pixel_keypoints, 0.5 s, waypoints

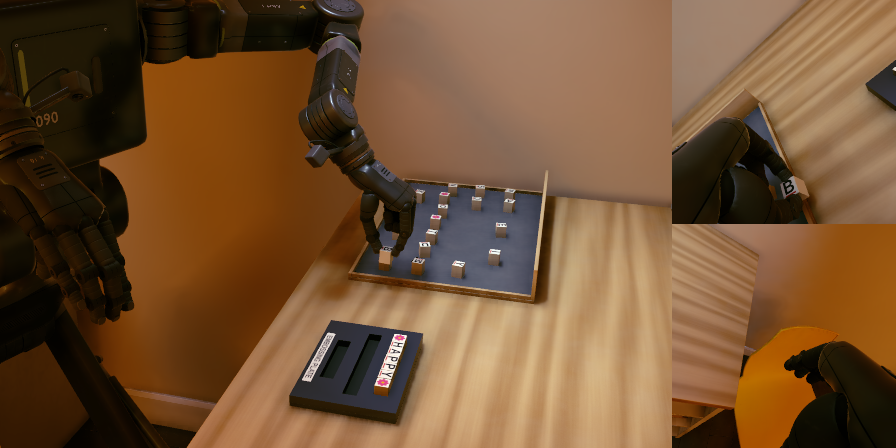R -252 60 788, 0 91 41, 81 24 -54, 96, tips 15 -12 123, 21 106 124, 4 106 125, -13 107 122, -28 104 102. L 81 37 1257, 0 91 40, -94 -14 30, 5, tips 15 -32 124, 16 -60 125, 6 -44 68, -9 -40 59, -21 -39 54. Base. Camera 619, 0 -91 -41

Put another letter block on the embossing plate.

R230419500 L539481400536595403549597404t502487496i502513496m500500495r499499498l500499498 B500500500
